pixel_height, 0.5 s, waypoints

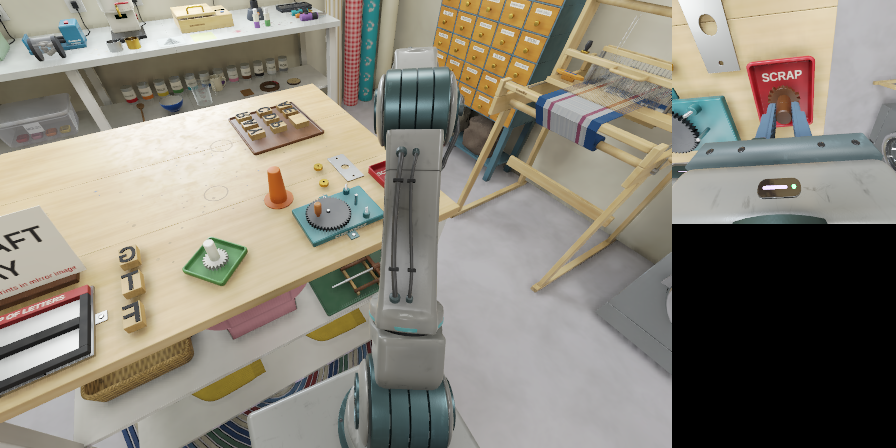R 167 495 714, 0 100 0, 88 0 48, 21. Base. Head -23 47. Camera 568, 0 73 68, 100 0 0

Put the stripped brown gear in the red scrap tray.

R396162055501499500479 B500500500 E500499
